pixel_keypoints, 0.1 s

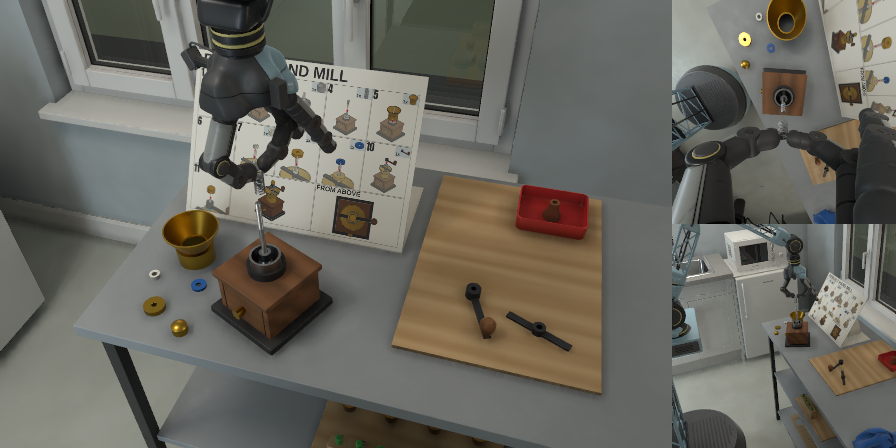R -103 -69 830, 3 75 66, 65 -52 55, 7, tips 0 -17 158, 30 105 172, 0 13 161, -30 106 171. Base. Camera 769, -3 -75 -66

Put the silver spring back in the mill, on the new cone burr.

R405303512411426513422416509t500506497i500500500m500491496 B500500500
